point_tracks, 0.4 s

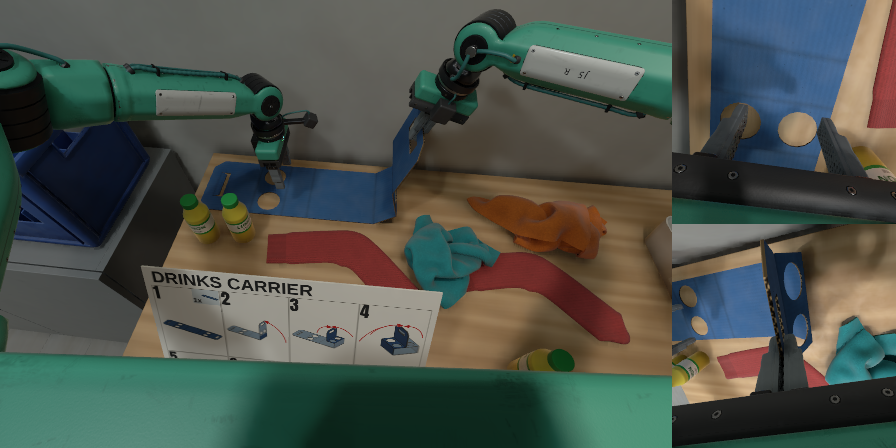R 165 -185 670, -28 43 86, 95 25 19, 2. L -130 -127 801, 9 56 82, -11 83 -55, 70. Base. Camera 681, 0 -55 -83
0: (449.5, 86.6, 0.567)
1: (410.5, 131.0, 0.668)
2: (420.3, 134.2, 0.672)
10: (269.8, 132.5, 0.703)
11: (278.4, 185.0, 0.776)
12: (285.6, 158.0, 0.826)
base: (0.000, 0.000, 0.000)

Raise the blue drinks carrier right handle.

0: (459.3, 88.2, 0.565)
1: (419.2, 132.5, 0.666)
2: (428.0, 135.5, 0.670)
10: (275.2, 131.7, 0.698)
11: (278.6, 184.4, 0.773)
12: (285.8, 157.2, 0.822)
